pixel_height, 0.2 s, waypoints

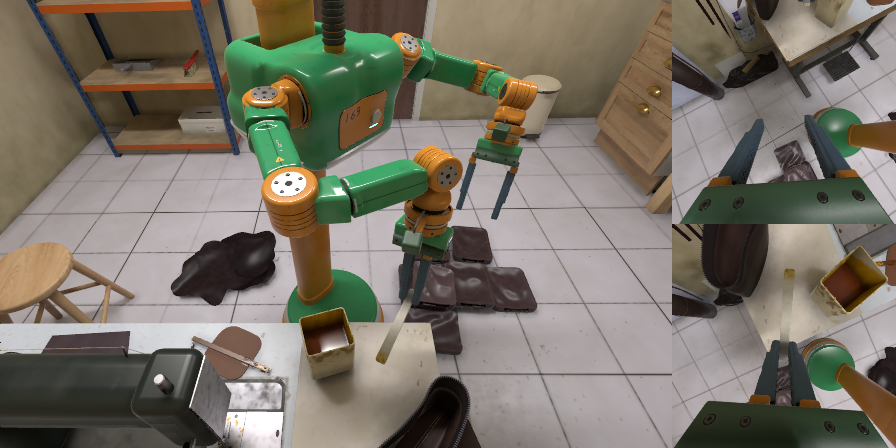R 114 505 333, -8 96 -25, -85 7 52, 12. L 283 491 531, -23 86 -46, -90 -1 44, 60. Camera 647, -2 71 71, 100 3 0

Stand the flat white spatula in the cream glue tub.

R406280185507515493488 L477207156500500500500
